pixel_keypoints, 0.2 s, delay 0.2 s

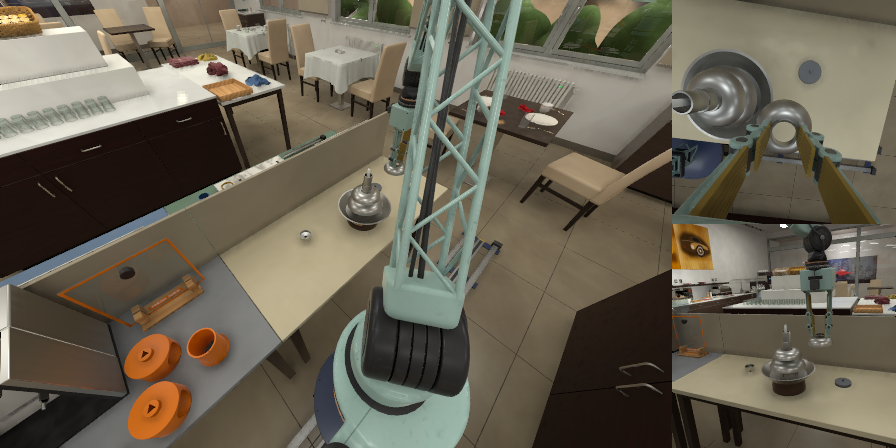R 275 -291 1010, 1 64 77, 72 -53 44, 44. Camera 1634, 0 -66 -76

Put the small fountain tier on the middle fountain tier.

R556345411547392419555385416
